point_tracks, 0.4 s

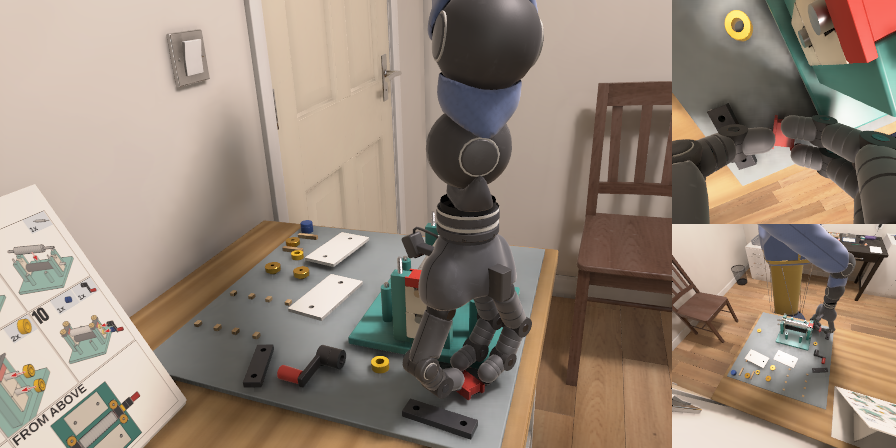R 144 171 605, 8 92 38, 82 -28 50, 9, tips 0 -20 159, 15 7 158, -15 18 161. Camera 429, -8 -92 -38
0: (465.8, 282.2, 0.559)
1: (455.4, 382.9, 0.598)
2: (473.9, 371.7, 0.613)
3: (0.000, -0.020, 0.159)
4: (0.015, 0.007, 0.158)
5: (-0.015, 0.018, 0.161)

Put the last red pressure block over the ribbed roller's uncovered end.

0: (466.0, 192.3, 0.526)
1: (457.9, 303.8, 0.567)
2: (471.0, 297.0, 0.577)
3: (0.000, -0.013, 0.155)
4: (0.015, 0.005, 0.158)
5: (-0.015, 0.009, 0.157)
